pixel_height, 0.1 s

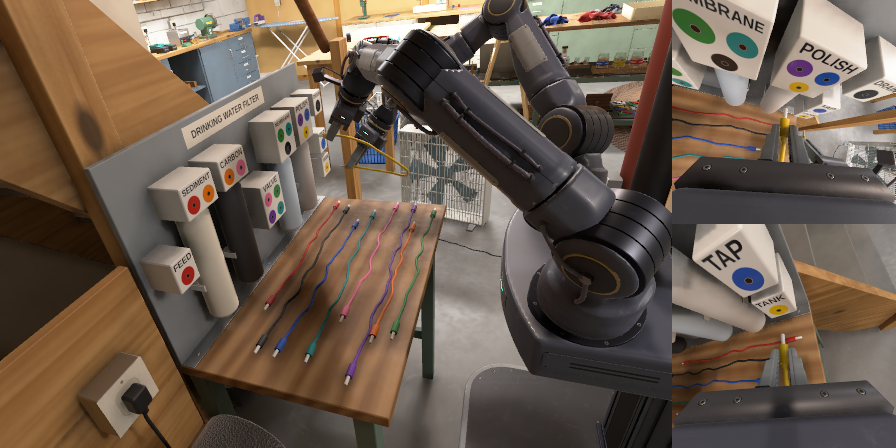R -10 475 1107, -62 78 -4, 37 34 86, 12. L -52 339 996, -46 78 42, 27 -32 91, 12. Base. Camera 613, -6 52 85, 99 12 0

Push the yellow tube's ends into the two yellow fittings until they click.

R347164134500496503488 L327128279502505501488 B500500500
